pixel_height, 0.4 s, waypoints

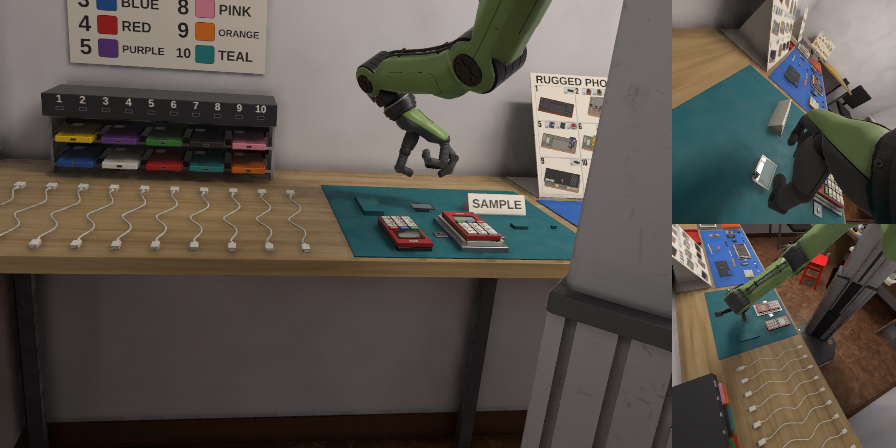R 197 291 1212, 3 99 -15, 100 -2 7, 31, tips 16 15 108, 16 79 108, 7 44 74, -10 40 66. Base. Camera 355, 2 31 95, 100 -7 0

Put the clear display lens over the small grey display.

R420205007501500501499t500500500i500500500m500500499r500500500
